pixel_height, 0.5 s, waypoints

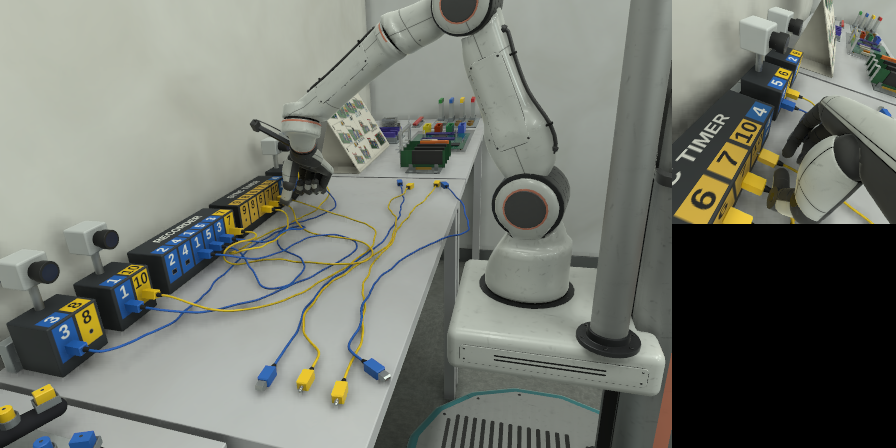R -153 401 1224, -36 93 9, 34 4 94, 7, tips 25 46 154, 25 88 157, 9 61 104, -14 58 92, -31 56 82. Base. Camera 429, -3 36 93, 100 8 0

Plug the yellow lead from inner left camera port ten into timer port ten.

R290202029500500500493t500507500i501490500m500500501r500499502l501499503
